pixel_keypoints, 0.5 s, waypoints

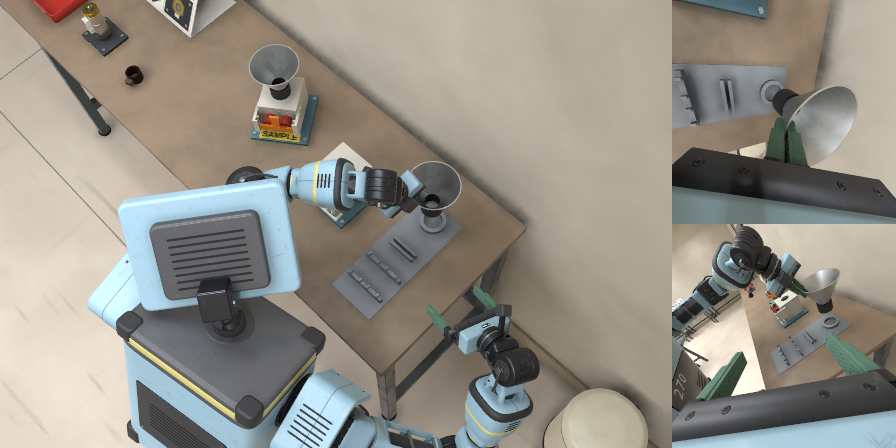R 258 169 1618, -46 -54 70, 89 -31 34, 110. L 193 -57 1830, 45 12 89, 70 -67 -26, 2. Base. Camera 2701, -8 -42 -91

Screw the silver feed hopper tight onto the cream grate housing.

R650668500 L527416476547423479544430478 B500500500
